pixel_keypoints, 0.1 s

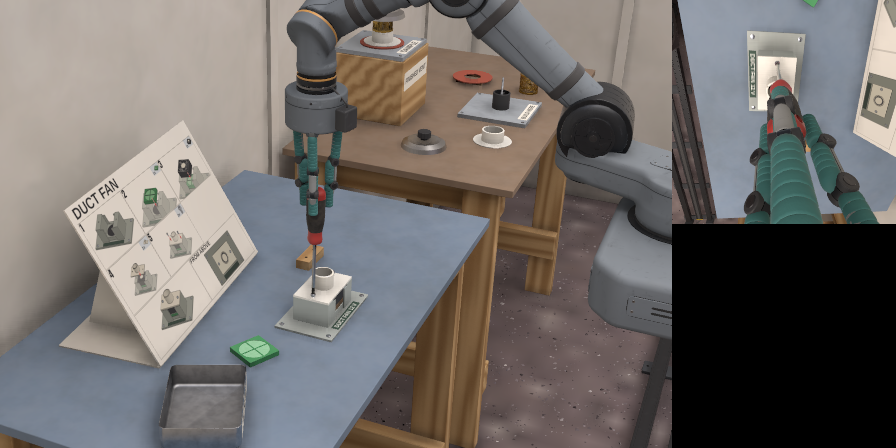R -35 -39 1692, -2 89 46, -92 16 -35, 31. Base. Camera 1792, 2 -89 -45

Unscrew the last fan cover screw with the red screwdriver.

R479362499485461495472462503 B500500500
